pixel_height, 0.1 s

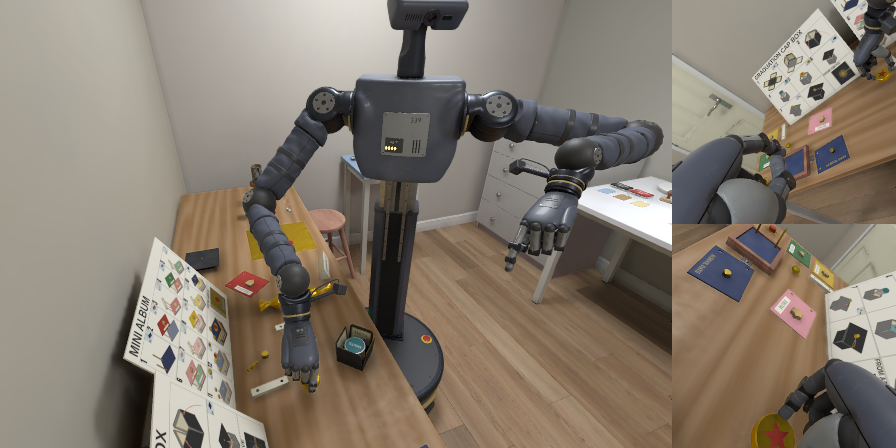R -59 657 468, 0 100 0, 19 0 -98, 23, tips 15 20 124, 15 70 125, 6 45 63, -10 42 56, -22 41 51. L 377 378 521, 0 97 -24, 77 15 62, 0, tips 33 -78 95, 29 -110 121, 5 -40 64, -9 -38 59, -21 -38 54. Base. Camera 711, 0 49 87, 100 0 0

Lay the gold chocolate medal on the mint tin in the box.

R318365072500496500485t501512498i501489498m500500500r500500500l500500500 L530260333i500499500m500500500r500500500l499500500 B500500500
